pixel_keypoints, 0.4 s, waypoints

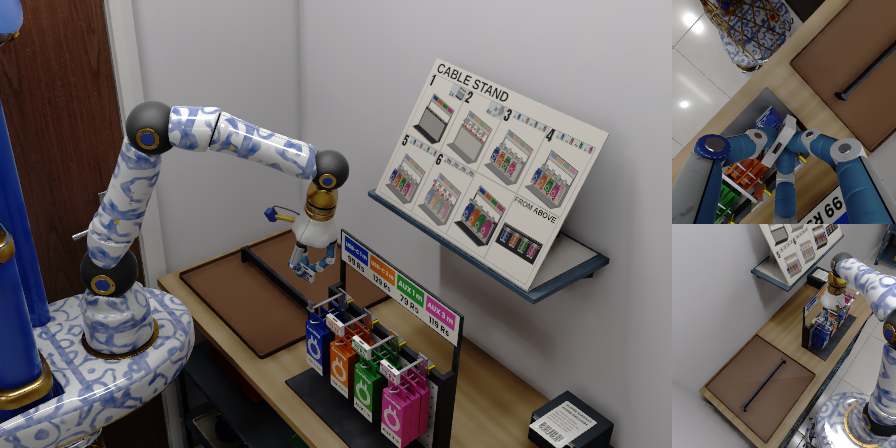R -61 88 1682, -19 75 64, 60 -42 68, 7, tips 0 -16 146, 7 6 144, -7 6 144. Base. Camera 1290, 0 -84 -54

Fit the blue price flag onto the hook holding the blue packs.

R492525480475589486482584482t500508496i496496497m504496498
